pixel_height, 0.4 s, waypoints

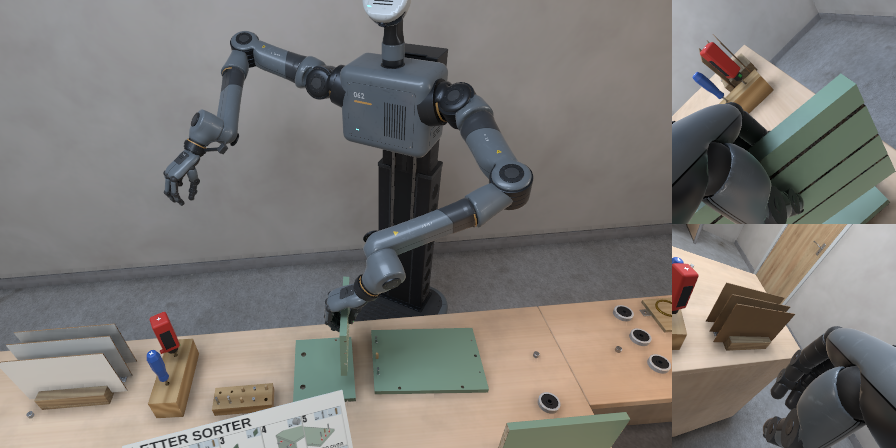R -487 748 1081, -9 99 -9, -72 -13 -68, 18, tips 17 30 124, 25 64 125, 6 64 125, -13 40 67. L -34 910 743, -1 100 0, 99 1 -10, 9, tips 17 -31 123, 24 -57 125, 6 -56 125, -13 -56 120. Base. Camera 1084, -4 63 78, 100 6 0

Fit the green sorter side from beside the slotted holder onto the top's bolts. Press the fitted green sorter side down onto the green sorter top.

R184196336500500500500 L342317176500501500491t506455475i498529484m500517490r501506497 B500500549
